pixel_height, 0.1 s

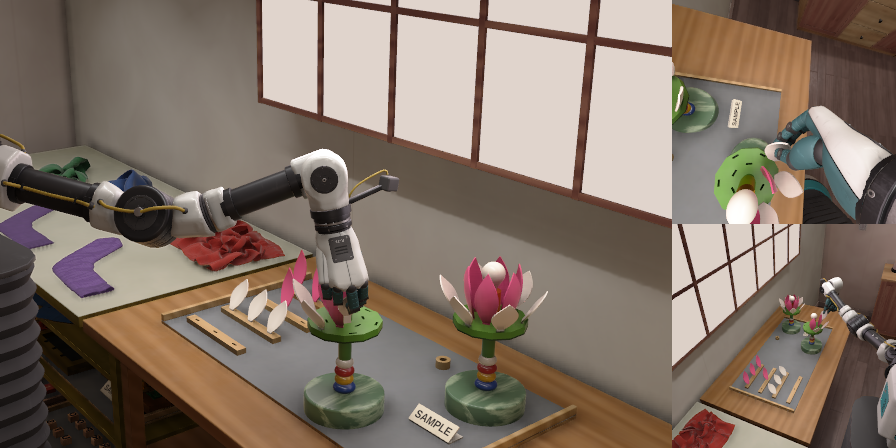R 36 646 1470, 5 87 50, 24 47 -85, 0, tips 15 40 125, 24 53 126, 7 54 125, -10 41 61, -21 40 55. Base. Camera 915, 0 33 94, 100 -1 0

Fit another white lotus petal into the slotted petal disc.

R357303255498510500500t500506499i499497499m500498499r500500500l500500500 B500500500
